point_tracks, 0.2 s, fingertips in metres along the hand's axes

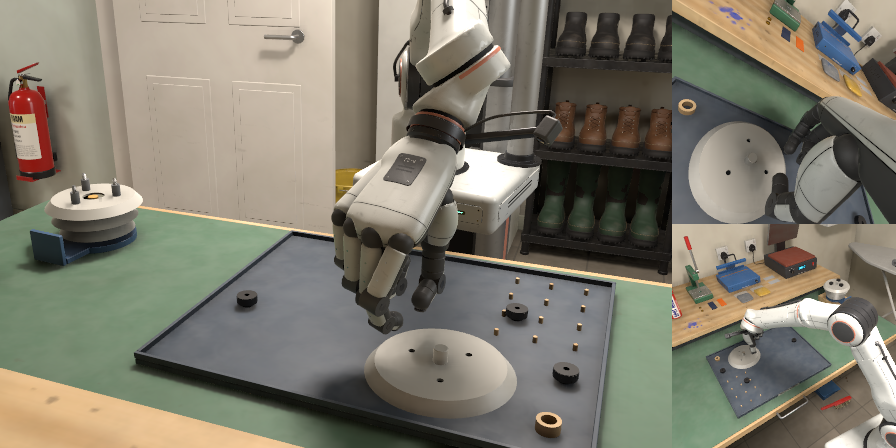R 76 105 772, -1 93 37, -60 29 -74, 18, tips 24 39 155, 24 95 156, 9 62 105, -14 58 94, -30 56 84. Base. Camera 1263, 0 -93 -36
0: (409.5, 216.3, 0.728)
1: (413.5, 312.1, 0.786)
2: (395.0, 325.6, 0.758)
3 thumb: (0.024, 0.039, 0.155)
4 index: (0.024, 0.095, 0.156)
5 middle: (0.009, 0.062, 0.105)
6 ring: (-0.014, 0.058, 0.094)
7 little: (-0.030, 0.056, 0.084)
base: (0.000, 0.000, 0.000)

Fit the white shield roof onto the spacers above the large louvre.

0: (437.5, 229.1, 0.712)
1: (440.5, 325.7, 0.770)
2: (422.4, 340.2, 0.742)
5 middle: (0.009, 0.062, 0.104)
7 little: (-0.030, 0.055, 0.085)
